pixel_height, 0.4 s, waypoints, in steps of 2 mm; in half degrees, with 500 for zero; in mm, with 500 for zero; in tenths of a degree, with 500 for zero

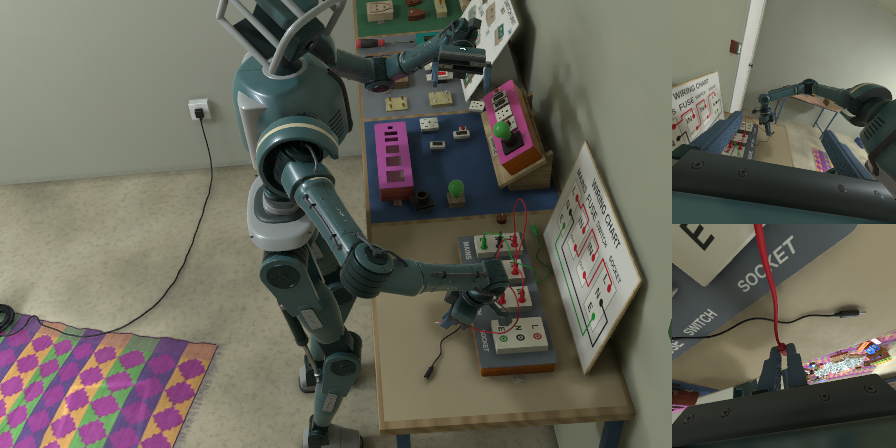R 118 1429 1194, -42 88 22, -37 5 -93, 9. L 195 1090 1632, -13 7 -99, -98 -14 12, 110. Base. Camera 2320, -6 68 73, 100 9 0

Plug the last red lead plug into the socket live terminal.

R485313464484494443491 L460083615 B500500500
